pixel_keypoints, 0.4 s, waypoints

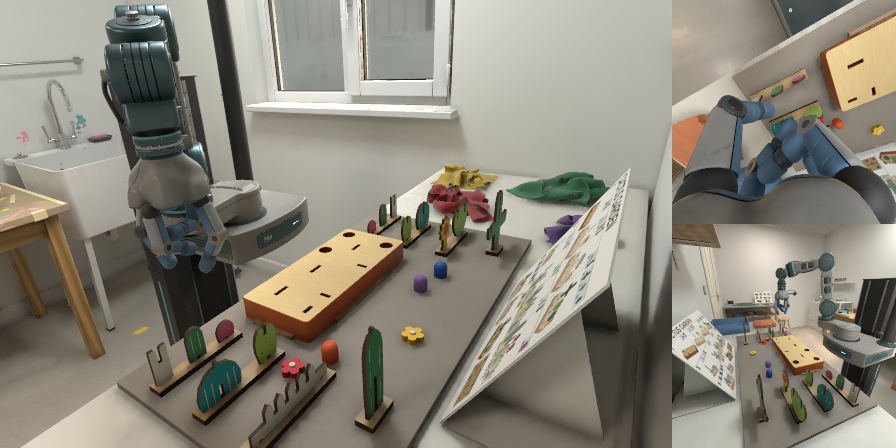R -221 52 619, 7 91 40, 96 6 -28, 42, tips 0 -30 158, -22 0 98, 0 31 158, 12 0 138. Base. Camera 477, -6 -92 -39

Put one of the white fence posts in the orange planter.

R303544494310643505336662479t500500500i499500500m500500500r506500490 B500500500
